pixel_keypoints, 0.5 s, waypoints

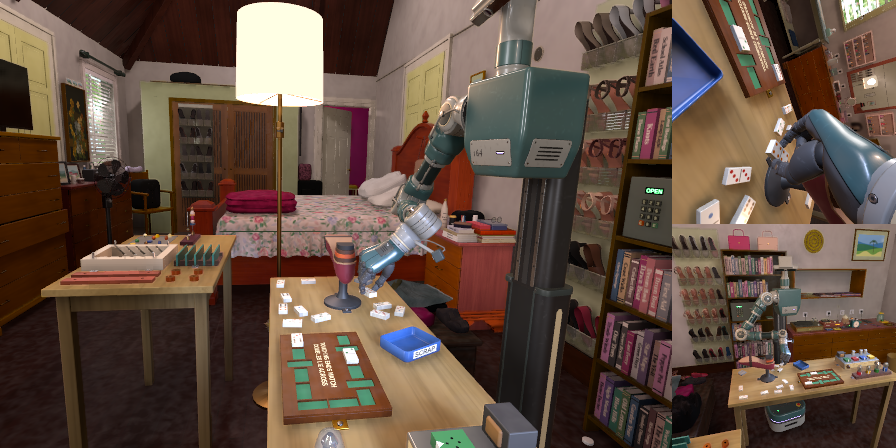R 85 168 1006, -25 82 51, -87 5 -50, 11, tips 15 28 124, 16 63 125, 6 44 64, -10 42 57, -22 41 52. Base. Camera 1217, 3 -99 -17

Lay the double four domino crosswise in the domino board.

R525554381504618365501622359t501506498i501494498m500500500r500500500l500500500 B500500500
